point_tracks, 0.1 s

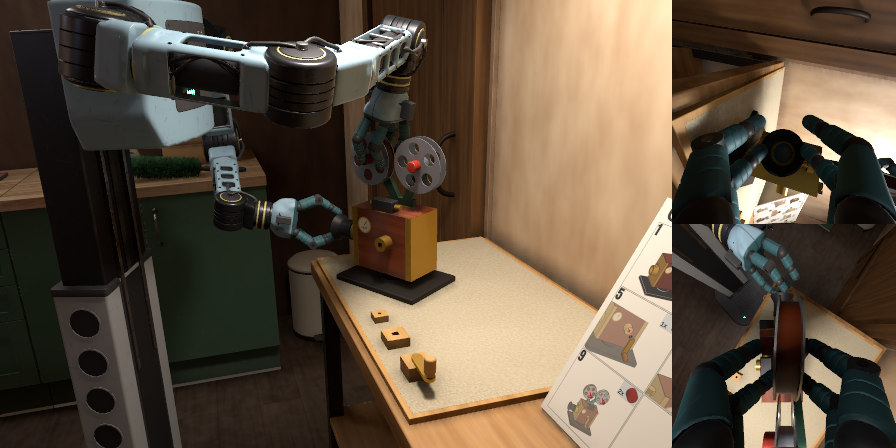R 81 -124 1045, -13 87 48, 70 -26 67, 40, tips 19 -27 130, 19 29 131, -19 15 129, -19 -13 128. L -6 0 1187, 99 12 11, 14 -98 -12, 37, tips 19 27 131, 19 -27 131, -19 -27 132, -19 27 131. Base. Camera 456, -5 -95 -31
0: (389.4, 95.1, 0.987)
1: (367.4, 160.2, 1.025)
2: (388.0, 154.3, 1.065)
3: (0.019, -0.027, 0.130)
4: (0.019, 0.029, 0.131)
5: (-0.019, 0.015, 0.129)
6: (-0.019, -0.013, 0.128)
10: (276.4, 215.8, 1.173)
11: (334.0, 209.7, 1.184)
12: (330.4, 235.8, 1.191)
13: (0.019, 0.027, 0.131)
14: (0.019, -0.027, 0.131)
15: (-0.019, -0.027, 0.132)
16: (-0.019, 0.027, 0.131)
base: (0.000, 0.000, 0.000)

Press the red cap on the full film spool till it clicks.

0: (390.1, 94.8, 0.987)
1: (370.6, 159.1, 1.030)
2: (386.2, 154.7, 1.061)
3: (0.019, 0.003, 0.118)
4: (0.019, -0.016, 0.106)
5: (-0.019, -0.015, 0.112)
6: (-0.019, 0.015, 0.112)
10: (276.8, 216.0, 1.173)
11: (334.4, 209.8, 1.183)
12: (330.8, 236.0, 1.190)
13: (0.019, 0.026, 0.131)
15: (-0.019, -0.027, 0.131)
16: (-0.019, 0.026, 0.131)
